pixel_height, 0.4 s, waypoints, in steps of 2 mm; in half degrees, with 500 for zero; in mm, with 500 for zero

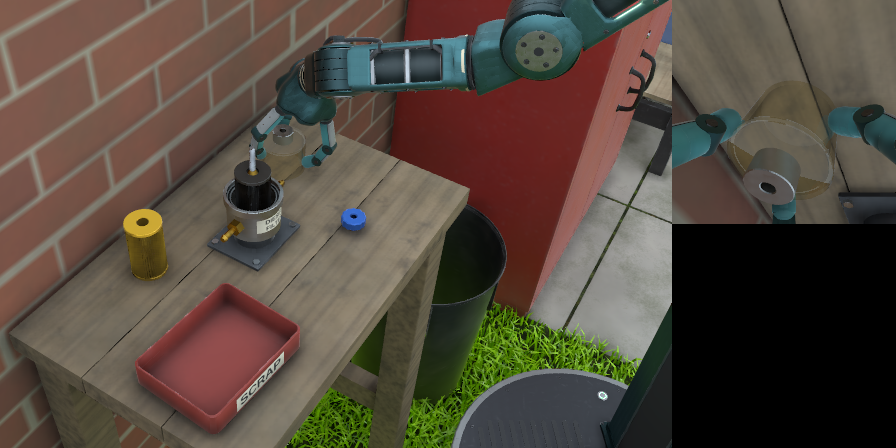R -41 810 1010, -30 94 13, 9 17 -98, 69, tips 0 -42 152, 38 22 152, -37 21 152. Camera 1676, 3 70 72, 100 -5 0

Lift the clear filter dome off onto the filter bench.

R284139437500500500506t500496500i503502500m497502500
